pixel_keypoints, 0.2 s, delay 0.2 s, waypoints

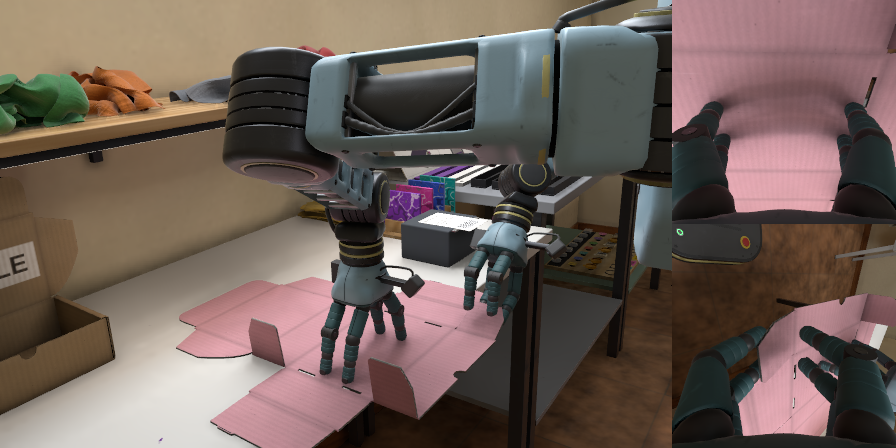R 228 129 894, -34 91 -24, -51 -39 -77, 30, tips 19 -23 131, 19 23 131, -19 23 131, -19 -23 131. L 41 175 828, 5 95 30, -61 26 -75, 112, tips 19 66 131, 19 -66 131, -19 -66 131, -19 66 131. Base. Camera 428, -5 -95 -30

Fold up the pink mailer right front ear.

R656486443641607451629595447t500501500i500500500m500500500r500501500 L525572502503719507551664497t500498501i500501501m500500501r500496501 B500500500
